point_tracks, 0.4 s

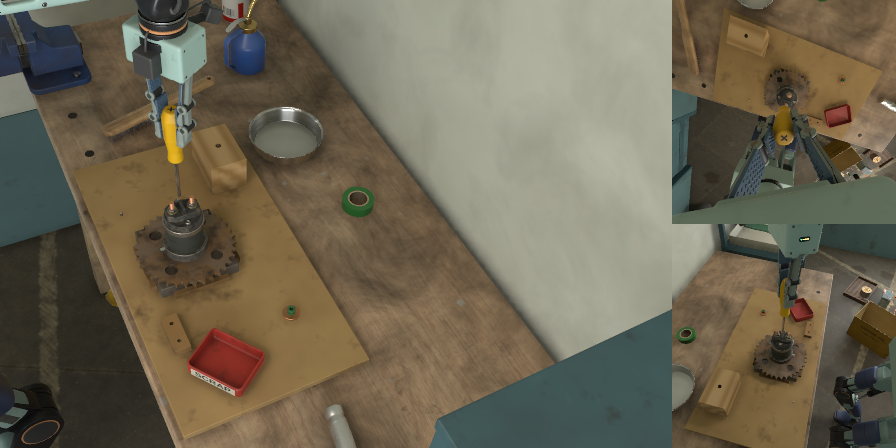R -243 -144 1173, -9 65 75, 87 41 -25, 26. Camera 1125, 8 -65 -76
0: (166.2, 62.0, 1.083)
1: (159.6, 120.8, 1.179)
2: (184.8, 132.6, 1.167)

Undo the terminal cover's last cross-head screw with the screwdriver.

0: (170.2, 67.3, 1.075)
1: (175.0, 127.3, 1.172)
2: (176.1, 136.5, 1.160)
